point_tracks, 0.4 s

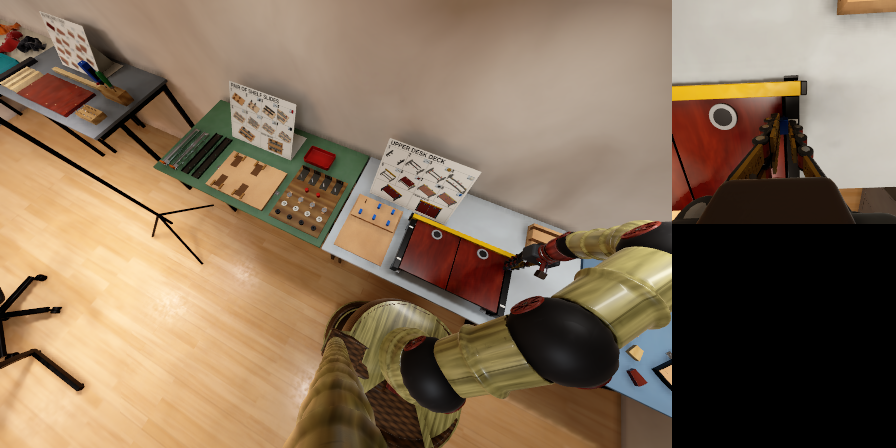R 738 176 944, 1 40 92, 90 40 -18, 13. Base. Camera 1054, 0 -40 -92
0: (533.0, 257.3, 0.834)
1: (506.1, 263.0, 0.947)
2: (514.2, 266.5, 0.941)
base: (0.000, 0.000, 0.000)

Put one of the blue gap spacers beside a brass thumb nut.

0: (531.3, 258.1, 0.841)
1: (506.4, 264.3, 0.953)
2: (511.3, 266.4, 0.949)
